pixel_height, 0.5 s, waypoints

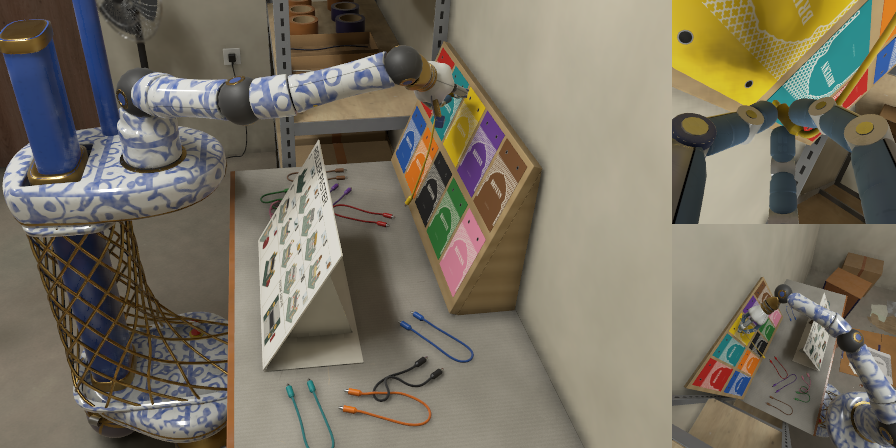R 252 622 1400, 50 53 68, -82 5 57, 10, tips 0 -14 147, 12 6 148, -11 5 147. Base. Camera 963, 0 57 82, 100 1 0

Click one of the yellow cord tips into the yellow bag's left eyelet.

R454093340500502499490i493499497m507499497 B500500500
